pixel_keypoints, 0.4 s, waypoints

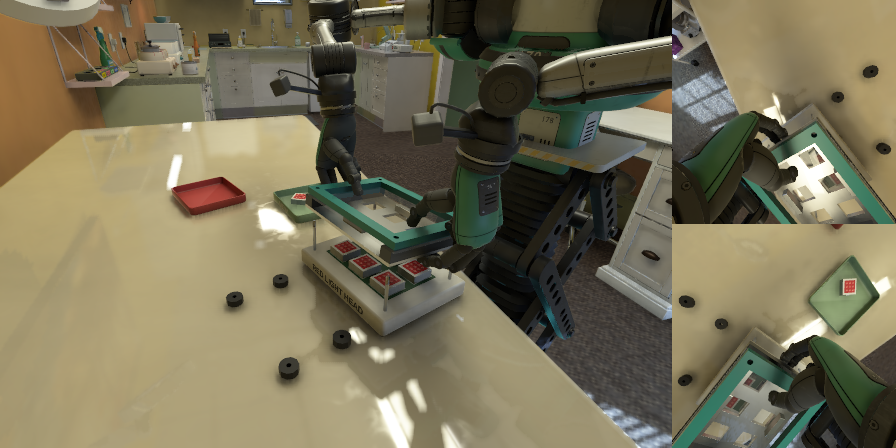R 23 -49 639, 41 89 -21, -39 38 84, 37, tips 16 19 125, 24 70 126, 6 70 126, -10 40 66, -21 39 59. L 118 21 510, -40 30 87, -37 -92 15, 35, tips 14 -20 124, 24 -69 125, 6 -70 125, -10 -40 66, -21 -39 60. Base. Camera 380, 1 -88 -47

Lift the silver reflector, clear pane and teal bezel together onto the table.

R483369495515448507506464485t499510498i500497499m500496499r500500500l500501499 L648477495578502494590543498t501488499i500504499m500506498r500500500l500500500 B500500500
